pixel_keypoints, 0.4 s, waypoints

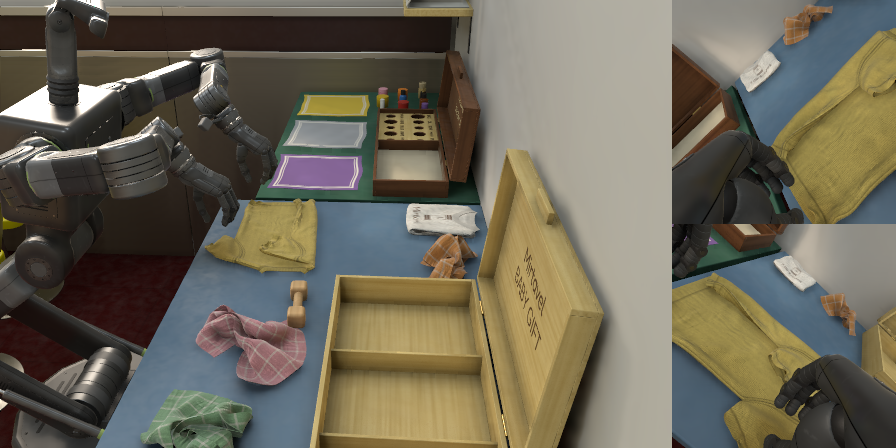R -271 -17 1486, 1 88 47, 100 -2 3, 27, tips 15 26 124, 21 67 125, 4 68 125, -13 68 122, -28 70 110. L -203 -118 1675, 2 88 47, -98 -8 19, 23, tips 15 -28 124, 21 -65 126, 4 -66 125, -13 -66 122, -27 -68 110. Base. Camera 1561, -1 -88 -47

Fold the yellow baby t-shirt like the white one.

R369444516365515516383514515t500500500i500500500m500500500r500500500l500500500 L412392513409455512422457513t500500500i500500500m500500500r500500500l500501500 B500500500
